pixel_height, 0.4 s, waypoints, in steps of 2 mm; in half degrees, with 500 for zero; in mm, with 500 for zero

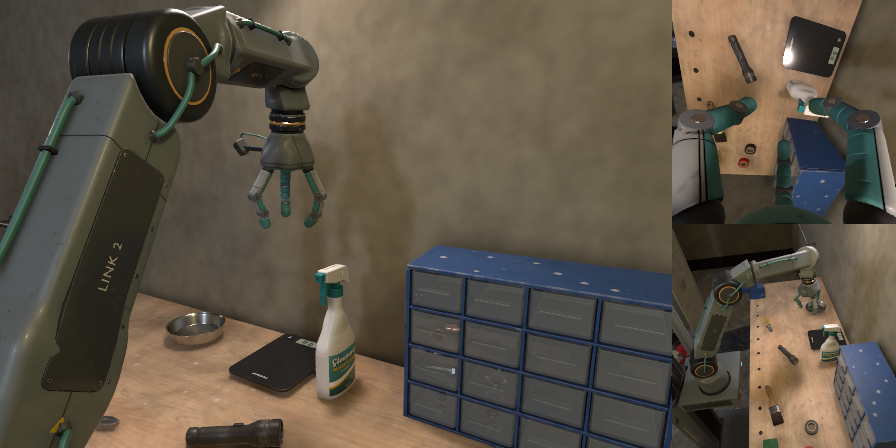R -87 145 773, -5 99 13, 77 -5 64, 66, tips 0 -43 146, 35 20 146, -35 20 146. Camera 1411, 0 20 98, 100 1 0

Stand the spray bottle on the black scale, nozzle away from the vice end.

R320244598493521468508t500498500i505503500m495503500
